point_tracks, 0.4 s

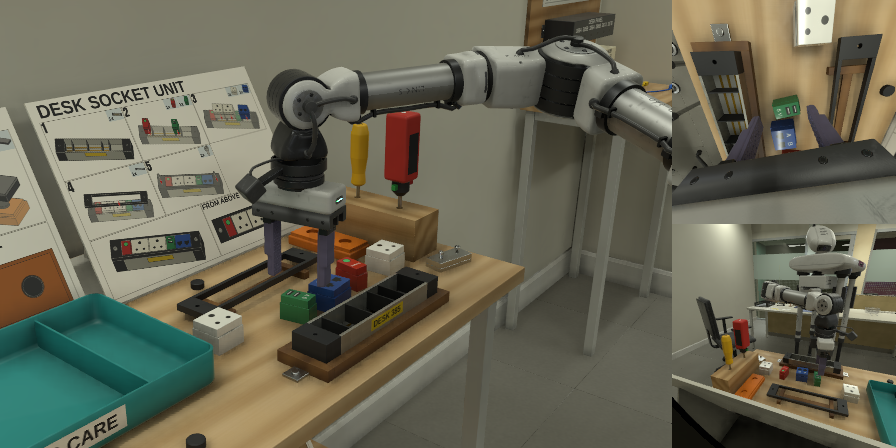R -48 60 994, -2 93 36, -89 -18 41, 62. Base. Camera 1281, 1 -94 -35
0: (297.9, 181.3, 0.951)
1: (326.1, 275.8, 0.977)
2: (270.7, 263.1, 1.011)
base: (0.000, 0.000, 0.000)

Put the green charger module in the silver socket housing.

0: (296.9, 193.7, 0.961)
1: (324.7, 286.9, 0.988)
2: (269.9, 273.9, 1.021)
